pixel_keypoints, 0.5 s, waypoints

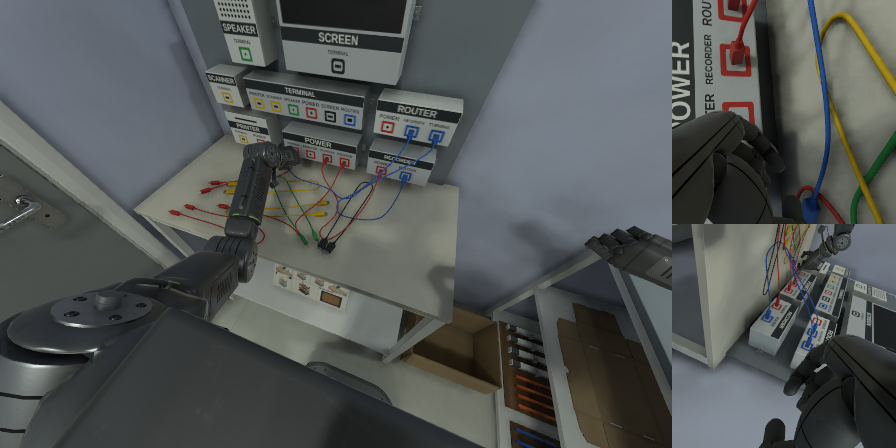R 494 34 402, 39 -39 83, -90 -34 27, 13, tips 15 22 90, 15 57 91, 6 36 62, -8 34 55, -18 33 50. L -167 -207 804, -30 2 95, -88 38 -29, 13, tips 14 -22 90, 14 -57 92, 6 -36 62, -8 -33 55, -18 -33 50. Base. Head 21 52. Camera 1395, 0 -61 -79

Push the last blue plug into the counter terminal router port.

R828588499786533497759521501t500500500m500500500r500500500l500500500 L458398507451416507456413504t501499500i500501500m500500500r500500500l501500499 B500500500
